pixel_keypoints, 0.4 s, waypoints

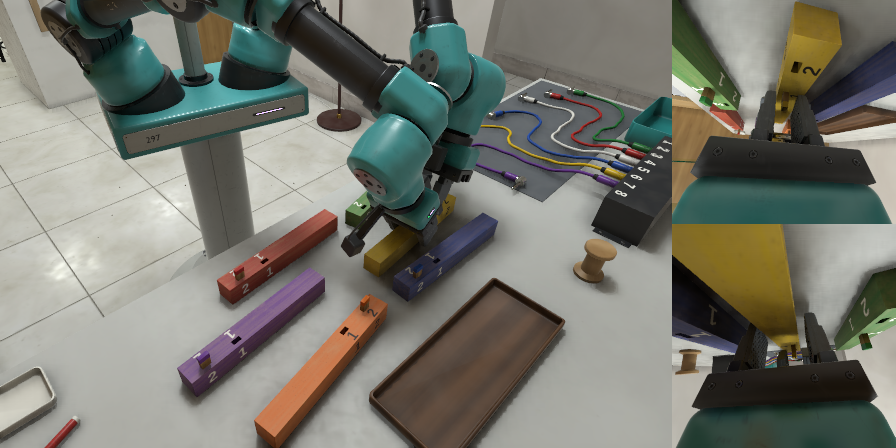R 124 2 717, 31 45 84, -75 -43 51, 47. L 147 -39 730, -29 90 32, 75 42 -50, 22. Camera 489, 1 -77 -64

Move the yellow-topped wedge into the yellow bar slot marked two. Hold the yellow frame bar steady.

R561444500583506513568495486 L615358500594467507582459493
